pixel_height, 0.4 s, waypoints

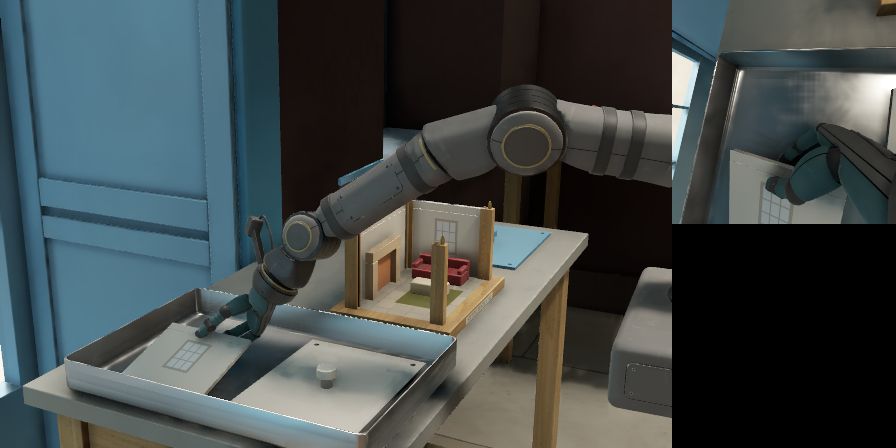R -183 500 1151, -91 37 -20, 24 85 47, 8, tips 13 29 104, 16 49 105, 3 48 105. Base. Camera 538, 0 28 96, 100 0 0

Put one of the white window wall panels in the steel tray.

R209333040501500499504t499498500i499503500m500502500 B500501500
